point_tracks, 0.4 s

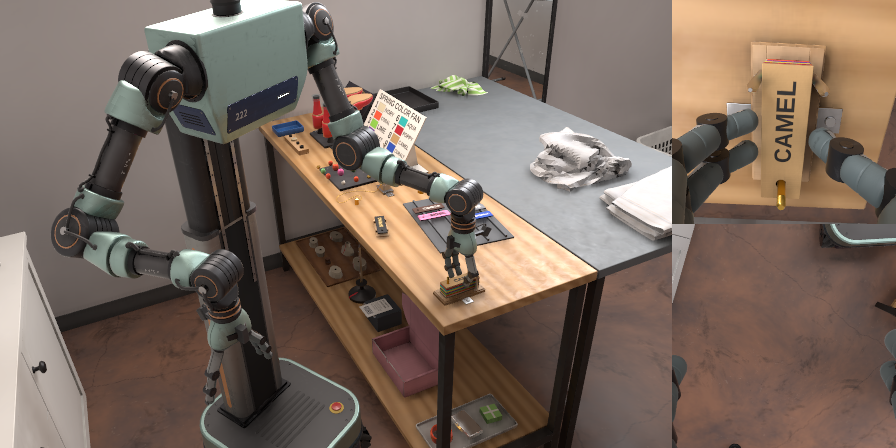R -191 289 1160, 7 85 52, 60 -45 66, 126, tips 0 -75 146, 12 74 147, -12 74 147. L 320 136 1530, 7 85 52, 40 45 -80, 33, tips 0 25 145, 12 -25 146, -12 -25 146. Base. Camera 976, -7 -85 -51
0: (227.1, 324.2, 1.098)
1: (209.2, 395.4, 1.112)
2: (262.7, 349.4, 1.208)
3: (0.000, -0.075, 0.146)
4: (0.012, 0.074, 0.147)
5: (-0.012, 0.074, 0.147)
10: (461.5, 236.5, 1.468)
11: (465.7, 281.3, 1.508)
12: (454.0, 270.5, 1.551)
13: (0.000, 0.025, 0.145)
14: (0.012, -0.025, 0.146)
15: (-0.012, -0.025, 0.146)
base: (0.000, 0.000, 0.000)

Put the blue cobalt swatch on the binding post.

0: (227.1, 324.3, 1.098)
1: (209.2, 395.4, 1.112)
2: (262.7, 349.4, 1.208)
10: (460.1, 217.5, 1.475)
11: (467.5, 262.6, 1.511)
12: (456.6, 253.9, 1.553)
13: (0.000, 0.024, 0.145)
14: (0.012, -0.024, 0.147)
15: (-0.012, -0.024, 0.146)
